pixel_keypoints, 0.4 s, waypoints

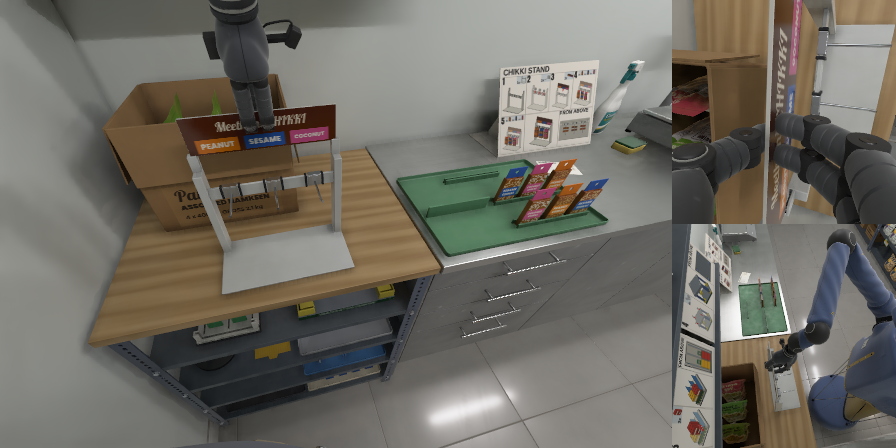R -143 -193 520, -7 47 88, 23 87 -45, 0, tips 0 -19 178, 15 1 172, -15 1 172. Base. Camera 553, 0 -72 -70

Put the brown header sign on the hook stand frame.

R409252503t500514495i500491495m500491495 B500500500
